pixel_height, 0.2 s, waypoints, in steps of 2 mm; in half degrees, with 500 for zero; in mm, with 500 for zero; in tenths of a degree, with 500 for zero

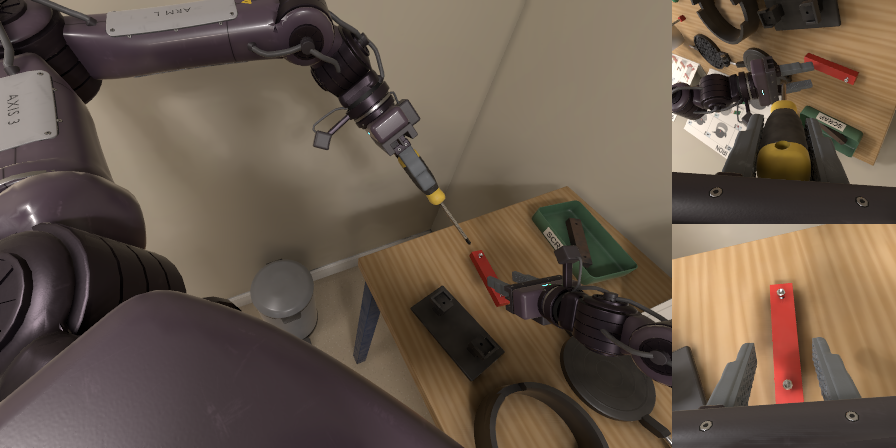R 346 587 289, -14 72 68, 98 0 20, 46. L 134 357 352, 62 68 -39, -5 53 85, 33. Base. Camera 1506, 0 81 59, 100 0 0

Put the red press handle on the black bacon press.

R500279452500500500496 L420176575500500500468 B500500500
